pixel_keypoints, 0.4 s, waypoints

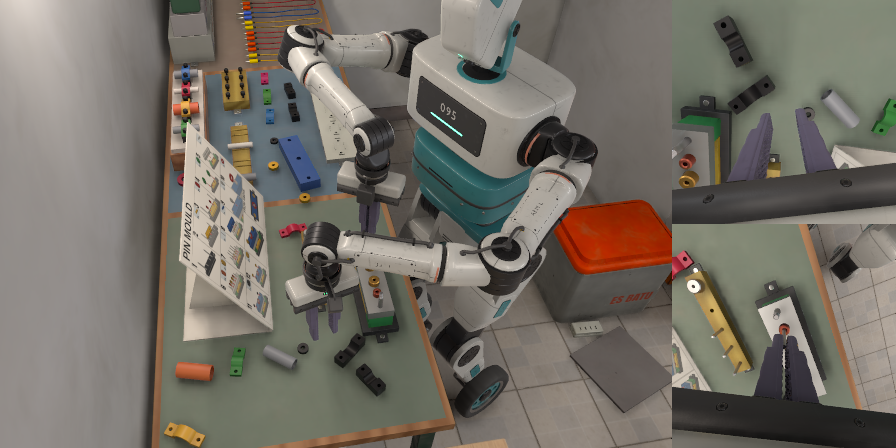R 70 16 1299, 0 69 73, 94 26 -24, 5. L -25 211 1205, 0 68 73, -91 30 -28, 31. Base. Camera 1110, 0 -69 -73

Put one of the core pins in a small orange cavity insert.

R533467519527523518534526519 L486601500475661500498648500 B500500500
